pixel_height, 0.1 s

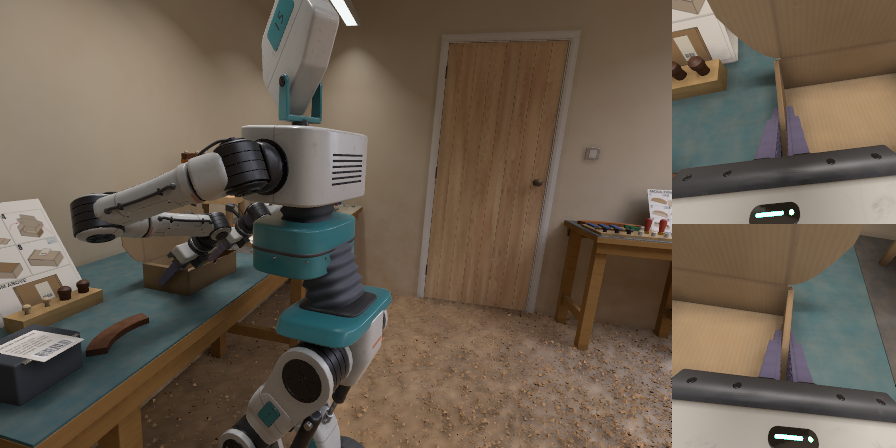R -424 397 1240, -68 70 22, 30 0 95, 9. L -489 395 1009, -68 70 22, 30 0 95, 9. Base. Camera 434, 1 20 98, 100 -5 0

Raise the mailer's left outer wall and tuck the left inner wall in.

R213258035500500499495 L165278038499499499495 B500500500
